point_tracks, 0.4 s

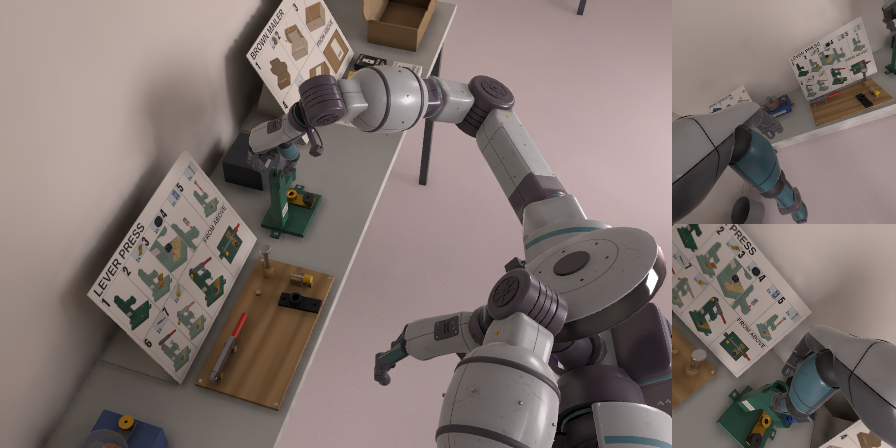R -139 -127 1762, 3 51 86, -99 -8 8, 19, tips 21 30 153, 22 86 155, 9 54 93. L 152 238 1261, 1 65 76, 100 4 -4, 119, tips 21 14 152, 30 -130 154, 6 -130 154. Base. Camera 1460, -1 -65 -76
0: (268.2, 134.7, 1.658)
1: (282.1, 167.7, 1.760)
2: (265.1, 166.4, 1.763)
3: (0.021, 0.030, 0.153)
4: (0.022, 0.086, 0.155)
5: (0.009, 0.054, 0.093)
10: (435.1, 329.1, 1.170)
11: (471.6, 371.5, 1.258)
12: (385.6, 367.6, 1.264)
13: (0.021, 0.014, 0.152)
14: (0.030, -0.130, 0.154)
15: (0.006, -0.130, 0.154)
base: (0.000, 0.000, 0.000)

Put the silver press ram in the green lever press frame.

0: (258.7, 184.3, 1.615)
1: (273.3, 216.0, 1.716)
2: (256.1, 214.1, 1.719)
5: (0.009, 0.054, 0.092)
10: (435.2, 329.0, 1.170)
11: (471.8, 371.4, 1.258)
12: (385.7, 367.5, 1.264)
